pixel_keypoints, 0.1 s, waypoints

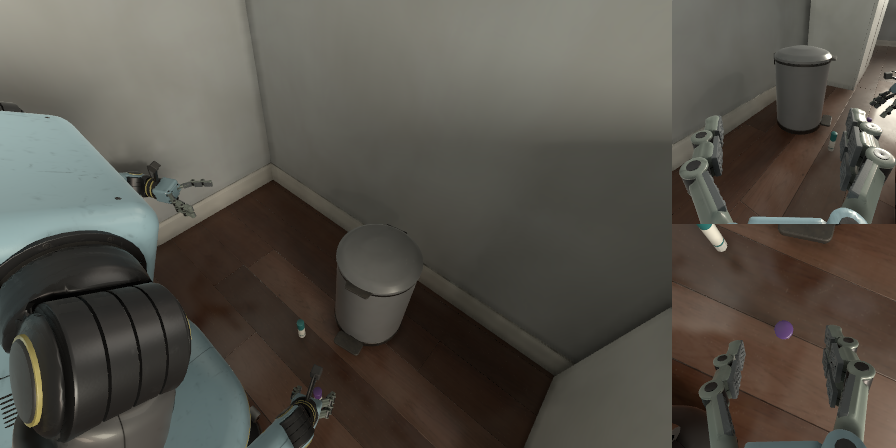R -58 464 845, 12 23 97, 96 23 -18, 75. L -415 -83 978, 98 19 -5, -18 75 -64, 104. Camera 1079, 2 -68 -73

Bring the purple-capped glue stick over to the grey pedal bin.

R465775505460747504492765501 L332449500359480500376439500
